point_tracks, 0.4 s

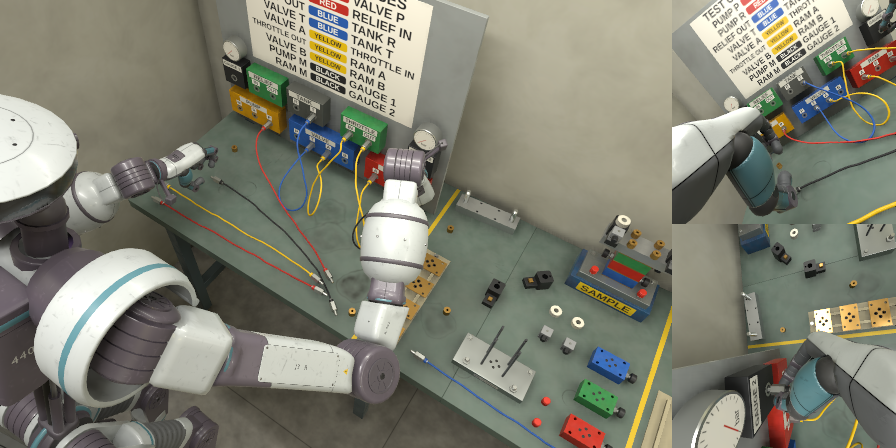R 205 -134 1409, -5 -43 90, 40 82 42, 1, tips 22 42 153, 24 72 155, 9 55 78. L -366 -143 1494, 22 26 94, -51 85 -11, 18, tips 24 -31 133, 25 -85 135, 8 -54 93. Base. Camera 2067, 2 -59 -80
0: (420.8, 189.6, 1.301)
1: (410.5, 169.3, 1.404)
2: (413.2, 176.1, 1.413)
3: (0.022, 0.042, 0.153)
4: (0.024, 0.072, 0.155)
5: (0.009, 0.055, 0.078)
10: (185.2, 156.5, 1.381)
11: (202.3, 178.1, 1.492)
12: (209.6, 166.8, 1.496)
13: (0.024, -0.031, 0.133)
14: (0.025, -0.085, 0.135)
15: (0.008, -0.054, 0.093)
base: (0.000, 0.000, 0.000)

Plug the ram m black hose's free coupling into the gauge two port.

0: (420.8, 189.8, 1.300)
1: (410.3, 169.2, 1.403)
2: (413.2, 176.4, 1.413)
3: (0.022, 0.041, 0.153)
4: (0.024, 0.073, 0.155)
5: (0.009, 0.056, 0.078)
10: (185.1, 156.5, 1.381)
11: (202.2, 178.2, 1.492)
12: (209.6, 166.7, 1.496)
